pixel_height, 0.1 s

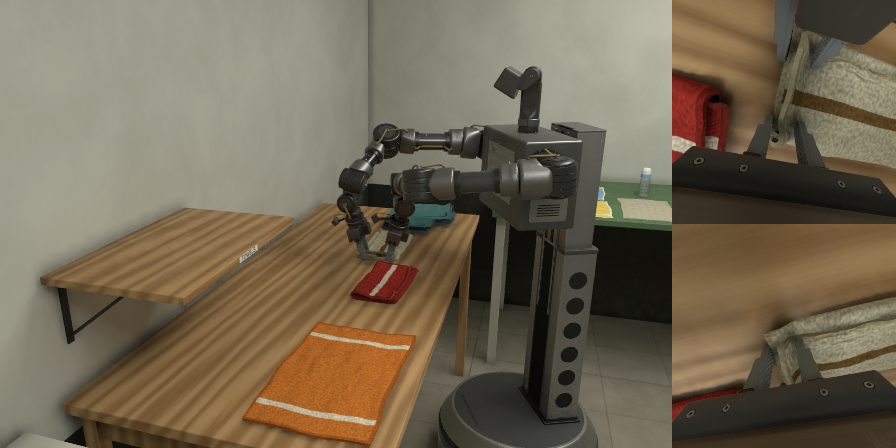R 92 746 1961, 26 97 3, 30 -11 95, 31. L 180 745 1934, -21 96 18, 30 -11 95, 31. Base. Camera 765, -1 31 95, 100 2 0

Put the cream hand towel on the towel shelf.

R364253016499499500490 L389255017499500499490
